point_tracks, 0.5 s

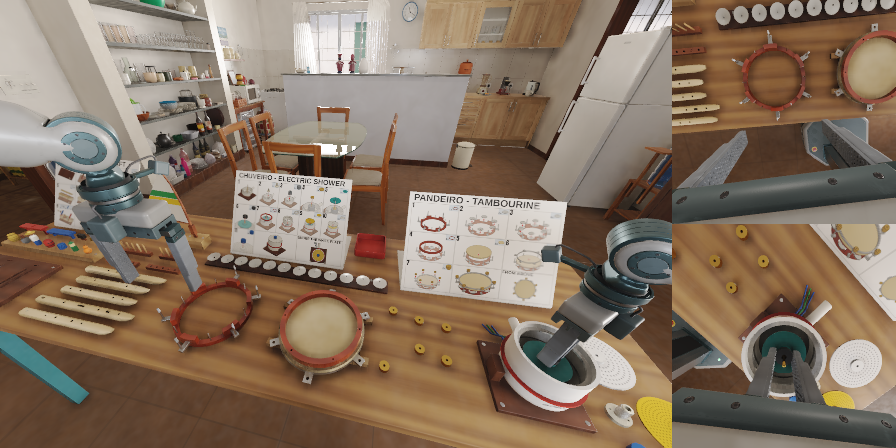R 420 251 468, 0 83 55, 90 -24 36, 27. L -337 106 467, 0 84 55, 99 8 -13, 128. Base. Camera 583, 0 -83 -55
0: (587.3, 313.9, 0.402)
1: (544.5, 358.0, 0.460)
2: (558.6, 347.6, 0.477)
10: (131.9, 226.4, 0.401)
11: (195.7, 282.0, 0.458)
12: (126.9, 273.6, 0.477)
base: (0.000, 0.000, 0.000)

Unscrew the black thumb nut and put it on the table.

0: (587.4, 313.8, 0.402)
1: (543.3, 359.3, 0.457)
2: (559.9, 346.3, 0.479)
10: (132.1, 226.3, 0.402)
11: (195.8, 281.9, 0.459)
12: (127.1, 273.5, 0.477)
